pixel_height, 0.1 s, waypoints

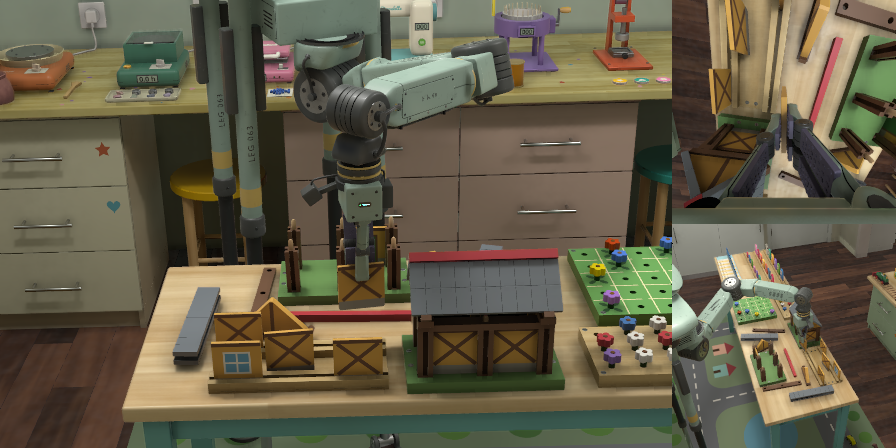R 15 697 1383, -1 100 0, -15 0 99, 5. Base. Camera 831, -1 41 91, 100 3 0

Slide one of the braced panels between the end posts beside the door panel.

R363256143500481500495 B500500500
